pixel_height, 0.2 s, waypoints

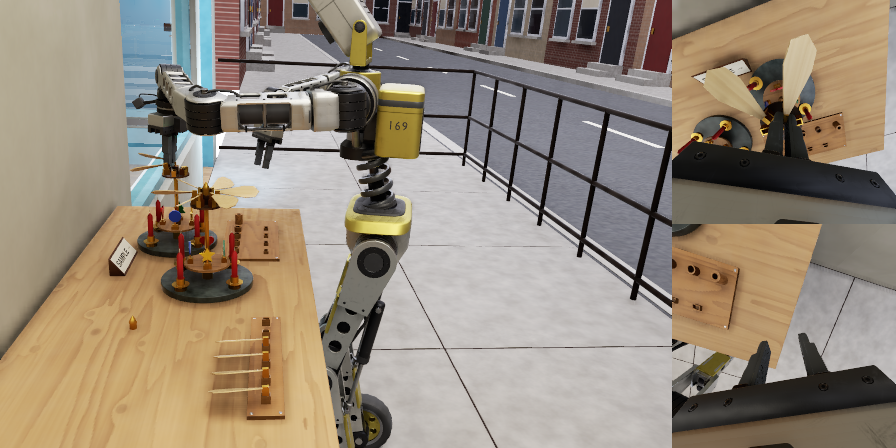R -212 458 1886, -17 98 -12, -59 0 81, 40. L -413 375 1545, -5 100 3, 41 0 91, 5. Base. Camera 610, 2 33 95, 100 -5 0

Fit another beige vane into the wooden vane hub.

L168159230500500500495 B500500500
